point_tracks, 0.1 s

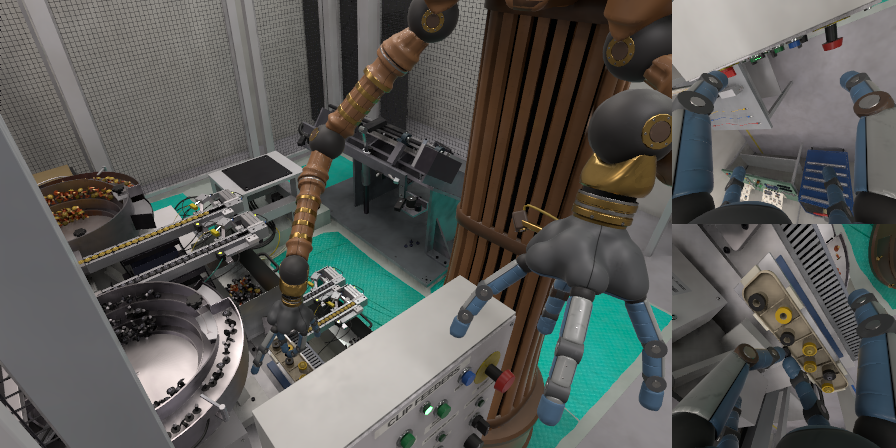R -142 375 1281, -11 89 44, 71 38 -59, 2, tips 0 -11 178, 119 0 175, 0 10 177, -120 0 175. L 262 166 533, -18 94 27, 42 -18 89, 195, tips 0 110 179, 110 0 179, 0 -110 179, -110 0 179. Base. Camera 1220, -5 -81 -58
0: (289.7, 317.4, 1.228)
1: (284.9, 347.4, 1.287)
2: (289.6, 351.5, 1.274)
3: (0.000, -0.011, 0.178)
4: (0.119, 0.000, 0.175)
5: (0.000, 0.010, 0.177)
6: (-0.120, 0.000, 0.175)
10: (580.0, 268.5, 0.500)
11: (545.6, 323.6, 0.629)
12: (549.7, 405.9, 0.437)
13: (0.000, 0.110, 0.179)
14: (0.110, 0.000, 0.179)
15: (0.000, -0.110, 0.179)
16: (-0.110, 0.000, 0.179)
base: (0.000, 0.000, 0.000)

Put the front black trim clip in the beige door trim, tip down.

0: (289.6, 317.9, 1.231)
1: (285.0, 348.1, 1.290)
2: (289.3, 351.8, 1.278)
3: (0.000, -0.009, 0.177)
4: (0.126, 0.000, 0.172)
5: (0.000, 0.006, 0.175)
6: (-0.127, 0.000, 0.172)
10: (580.0, 268.1, 0.501)
11: (545.6, 323.3, 0.630)
12: (549.6, 405.5, 0.438)
